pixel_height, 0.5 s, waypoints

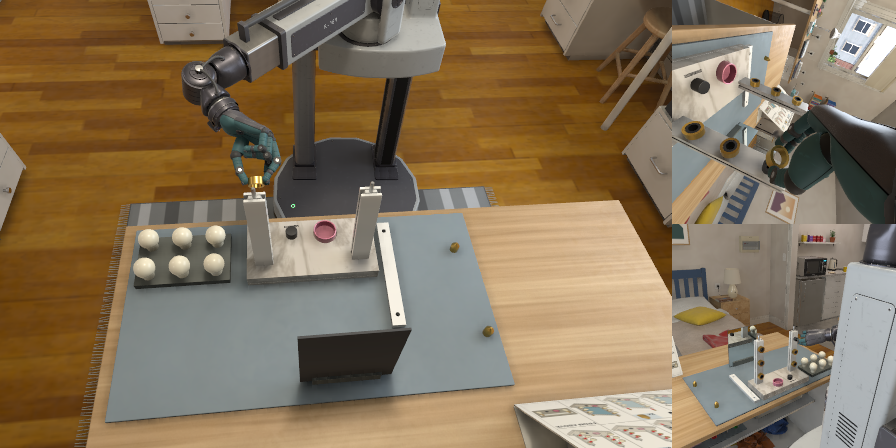R -123 722 596, 8 36 -93, 100 1 9, 27, tips 14 24 123, 24 65 123, 6 65 123, -8 31 76, -18 31 68. Base. Camera 973, 4 83 56, 100 -5 0

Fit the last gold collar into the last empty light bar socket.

R256187250500500500485t500503499i500498500m500499500r500500499l501501500 B500500500
